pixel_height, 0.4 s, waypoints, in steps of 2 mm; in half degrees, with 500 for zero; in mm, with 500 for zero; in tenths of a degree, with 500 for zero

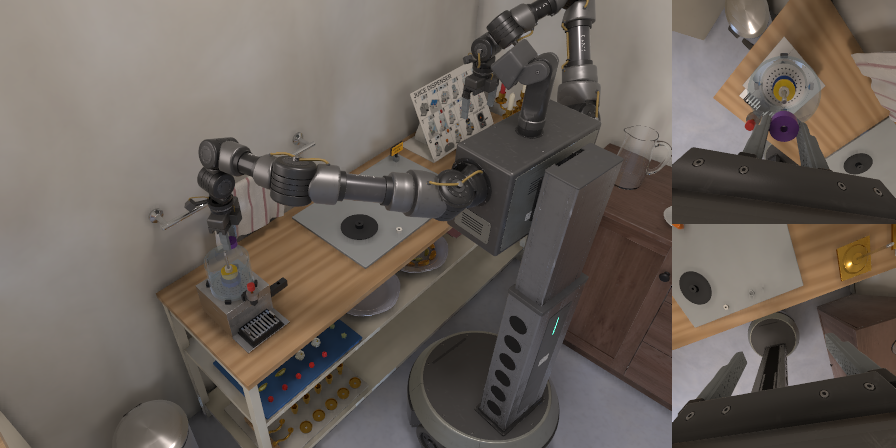R 422 919 1576, 0 100 0, 79 0 61, 110. L -337 1054 1130, 0 100 0, 24 0 97, 36. Base. Camera 2094, -2 66 75, 100 4 0

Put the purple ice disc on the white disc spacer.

R477108587 L227240521500498501495
